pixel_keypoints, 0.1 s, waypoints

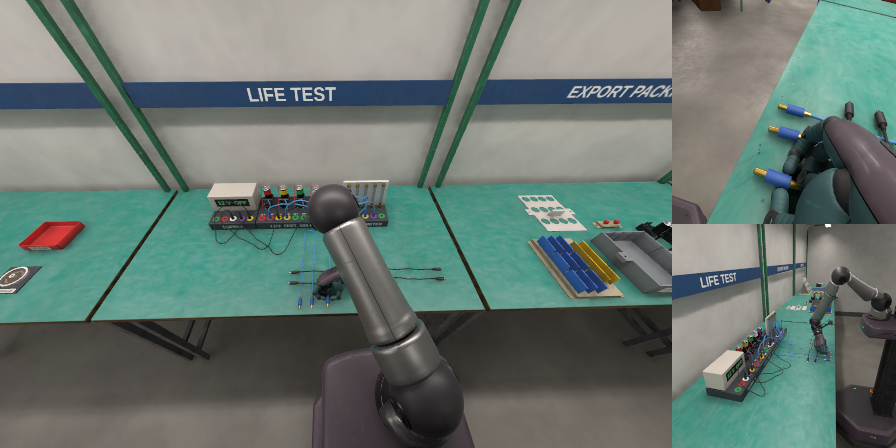R -29 277 813, -1 93 36, -100 -2 1, 7, tips 18 31 107, 18 62 108, 6 44 74, -10 41 66, -22 39 60. Base. Camera 784, 0 -67 -74

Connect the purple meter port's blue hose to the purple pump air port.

R491571502494613503489613503t499498500i500496500m500500500r500500500l501500499 B500500499
